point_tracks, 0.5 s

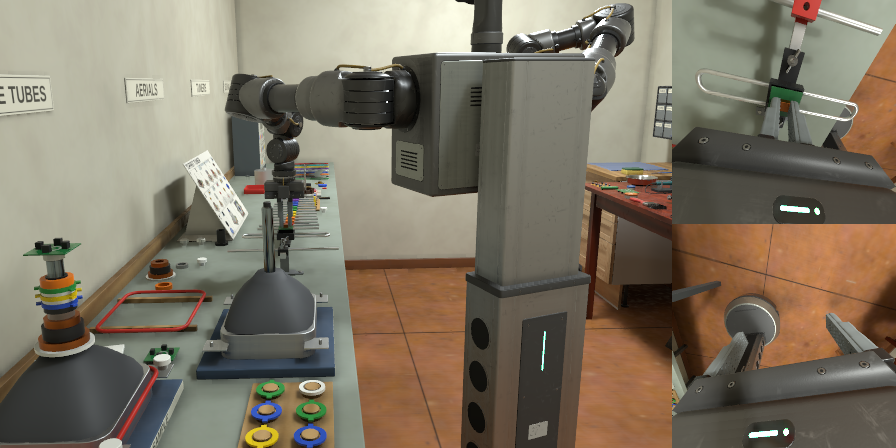R 519 -207 1731, 2 97 23, 88 -13 45, 110. L -145 -6 1731, 2 97 23, 100 -2 1, 13. Base. Camera 516, -2 -97 -23
0: (516.4, 109.2, 1.703)
1: (497.2, 153.0, 1.702)
2: (530.8, 149.8, 1.761)
10: (283.2, 180.0, 1.703)
11: (290.4, 221.0, 1.731)
12: (279.1, 221.2, 1.730)
base: (0.000, 0.000, 0.000)

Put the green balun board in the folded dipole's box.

0: (516.4, 109.2, 1.703)
1: (497.2, 153.0, 1.702)
2: (530.8, 149.7, 1.760)
10: (283.3, 180.9, 1.703)
11: (288.3, 221.8, 1.730)
12: (281.3, 222.0, 1.730)
